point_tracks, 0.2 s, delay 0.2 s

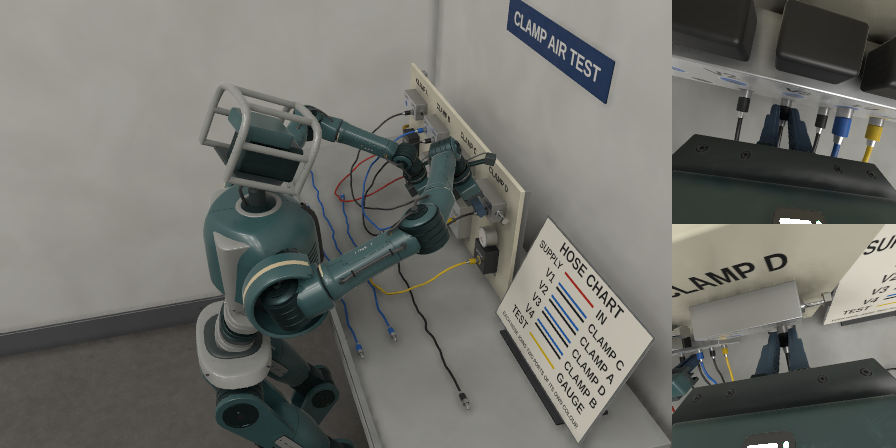R 363 -37 1701, 51 64 58, 22 55 -80, 13. L 299 -60 2051, 48 65 59, 23 56 -80, 13. Base. Camera 1228, -4 -82 -58
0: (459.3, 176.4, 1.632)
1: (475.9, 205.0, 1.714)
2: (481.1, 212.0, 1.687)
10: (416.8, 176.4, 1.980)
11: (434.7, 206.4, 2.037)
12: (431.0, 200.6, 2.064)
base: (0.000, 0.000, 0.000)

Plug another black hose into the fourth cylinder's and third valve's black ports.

0: (457.6, 177.7, 1.631)
1: (475.9, 206.9, 1.709)
2: (479.1, 211.2, 1.693)
10: (415.3, 176.8, 1.979)
11: (433.1, 205.4, 2.042)
12: (430.8, 201.8, 2.058)
base: (0.001, 0.000, -0.001)
